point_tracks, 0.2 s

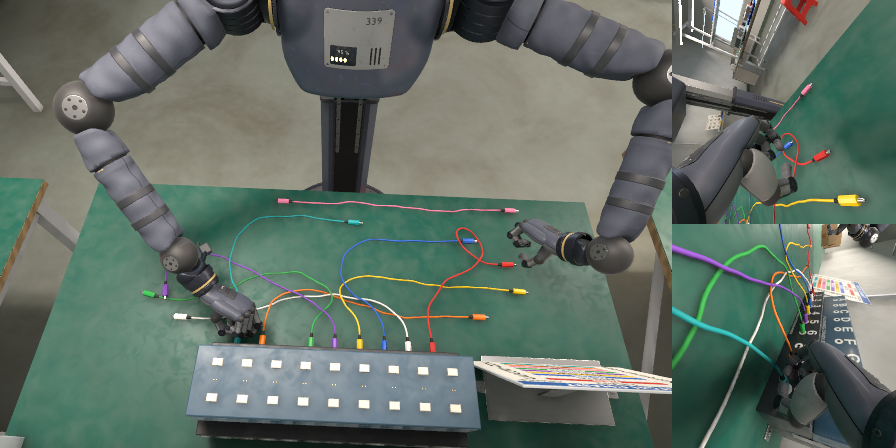R -210 246 916, -3 95 31, 100 4 -1, 1, tips 18 36 106, 19 59 108, 7 45 62, -10 43 55, -22 42 50. L 408 63 978, -42 50 76, 17 86 -48, 10, tips 18 -29 106, 18 -65 108, 6 -43 74, -10 -41 65, -22 -39 59. Base. Camera 1760, 2 -49 -87
0: (234.7, 287.5, 0.879)
1: (232.0, 338.0, 0.916)
2: (241.9, 338.4, 0.916)
3: (0.018, 0.036, 0.106)
4: (0.019, 0.059, 0.108)
5: (0.007, 0.045, 0.062)
6: (-0.010, 0.043, 0.055)
7: (-0.022, 0.042, 0.050)
10: (556.4, 224.5, 0.888)
11: (516.0, 256.4, 0.971)
12: (511.2, 244.8, 0.985)
13: (0.018, -0.029, 0.106)
14: (0.018, -0.065, 0.108)
15: (0.006, -0.043, 0.074)
16: (-0.010, -0.041, 0.065)
17: (-0.022, -0.039, 0.059)
base: (0.000, 0.000, 0.000)

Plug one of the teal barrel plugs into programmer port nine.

0: (233.6, 290.5, 0.876)
1: (231.0, 341.1, 0.913)
2: (240.6, 341.5, 0.913)
3: (0.020, 0.057, 0.092)
4: (0.023, 0.038, 0.093)
6: (-0.010, 0.043, 0.054)
7: (-0.021, 0.043, 0.051)
10: (556.5, 225.1, 0.887)
11: (516.0, 256.9, 0.971)
12: (511.3, 245.2, 0.985)
14: (0.019, -0.064, 0.108)
17: (-0.021, -0.039, 0.059)
